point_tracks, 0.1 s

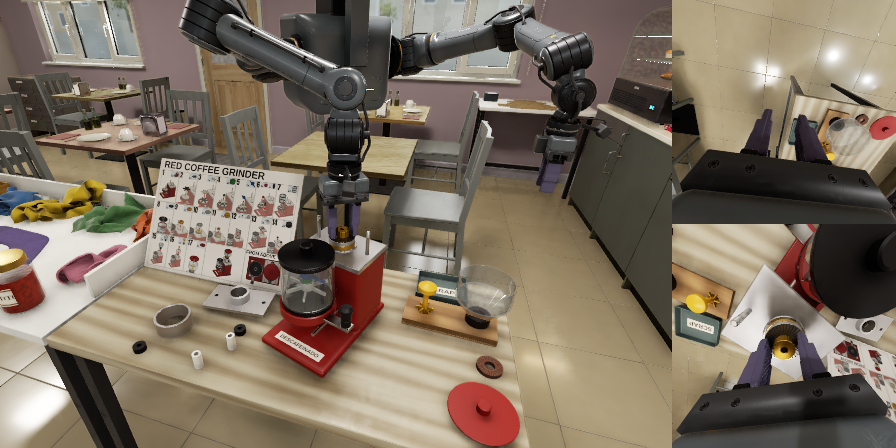R 14 13 775, -1 88 47, -96 11 -24, 38. L 509 -97 864, -1 88 47, -30 45 -84, 34. Base. Camera 1344, 1 -88 -47
0: (342.8, 176.9, 0.719)
1: (354.3, 227.4, 0.782)
2: (328.7, 230.5, 0.768)
10: (559.3, 133.8, 0.808)
11: (546.6, 187.2, 0.842)
12: (542.1, 179.4, 0.887)
base: (0.000, 0.000, 0.000)

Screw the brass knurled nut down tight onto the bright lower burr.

0: (342.8, 176.9, 0.719)
1: (351.3, 224.9, 0.792)
2: (331.5, 233.2, 0.758)
10: (559.1, 133.9, 0.808)
11: (546.5, 187.3, 0.842)
12: (542.0, 179.5, 0.887)
